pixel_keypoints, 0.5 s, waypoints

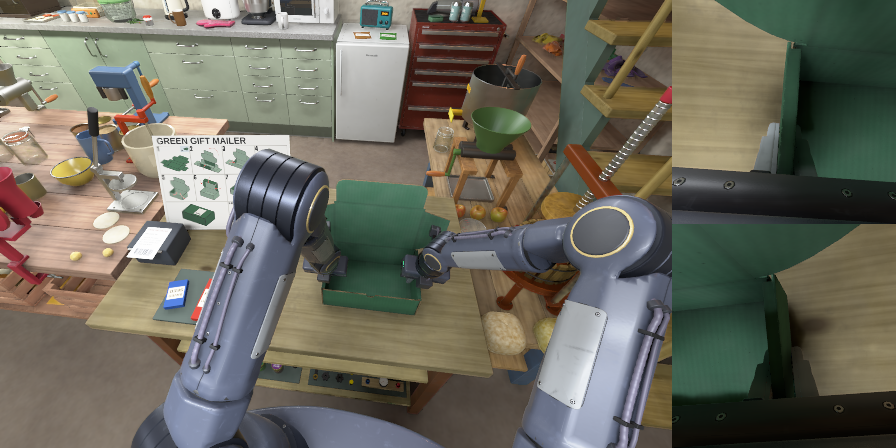R 216 154 830, -6 43 90, 99 17 -2, 14. L -20 137 860, 6 34 94, 99 10 -10, 9. Base. Head 11 47. Camera 741, 0 -69 -73

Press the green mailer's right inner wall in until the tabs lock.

R596563498568577495583583500 L487559506495571506488569505
